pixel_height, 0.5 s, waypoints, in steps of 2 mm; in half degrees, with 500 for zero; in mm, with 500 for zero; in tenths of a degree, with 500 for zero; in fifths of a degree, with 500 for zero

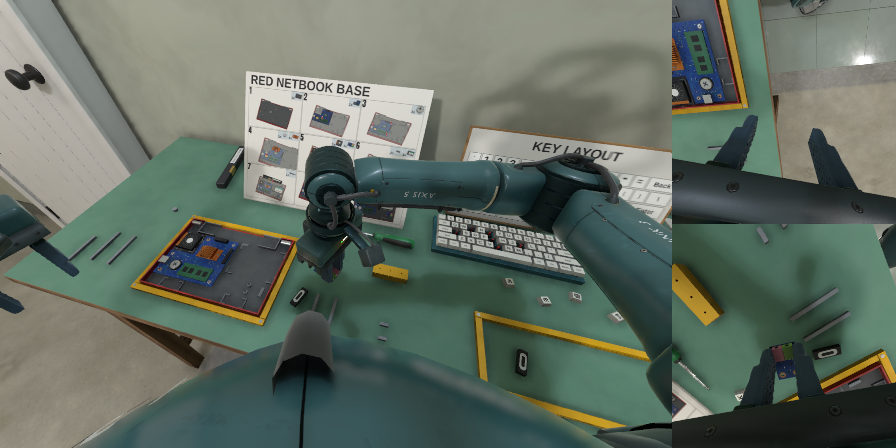R -7 414 261, 0 100 -1, -59 0 -80, 21. L -412 330 184, -1 100 0, -56 0 -83, 57. Base. Head -5 48. Camera 1301, 0 74 67, 100 0 0

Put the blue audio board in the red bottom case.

R260275441500461501494 L039284485500500500500 B500500500
